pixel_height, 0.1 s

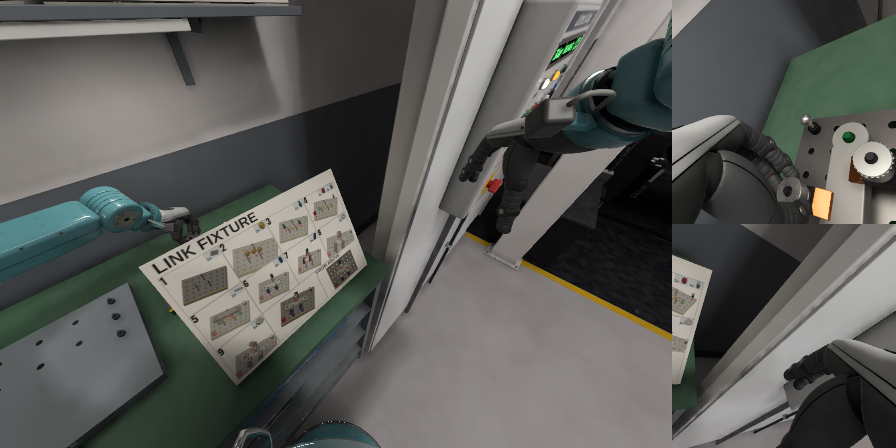R 218 199 265, 0 100 0, 3 0 100, 96, tips 15 -12 123, 21 106 124, 4 106 125. L -411 470 426, 0 100 -1, 4 -1 -100, 18, tips 19 -31 123, 24 -65 125, 5 -64 124. Base. Camera 556, 0 69 72, 100 0 0

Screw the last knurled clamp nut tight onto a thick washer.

R483195357 L189238088500540499483t499471488i498517494m500513495
